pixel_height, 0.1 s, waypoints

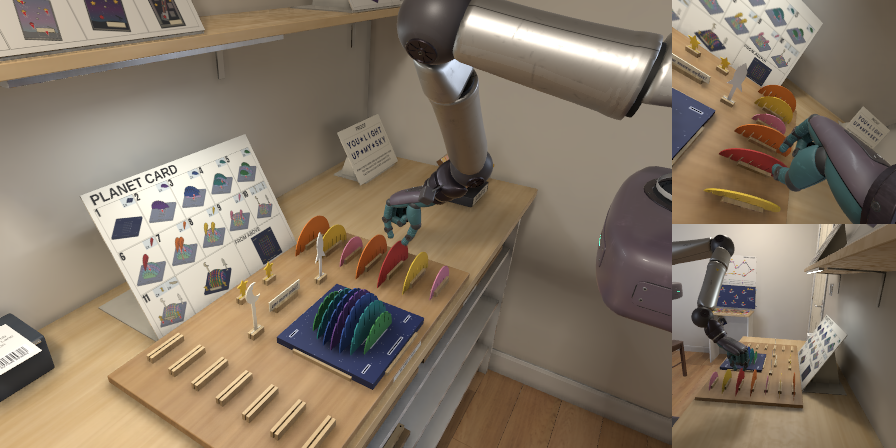R 141 527 919, -8 99 6, -77 -10 63, 11, tips 15 29 124, 15 65 125, 6 44 74, -10 41 66, -22 39 59. Base. Camera 632, 1 48 88, 100 -1 0

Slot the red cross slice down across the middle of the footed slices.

R397238100500500500496t500504500i500495500m500500500r500500500l500500500 B500500500
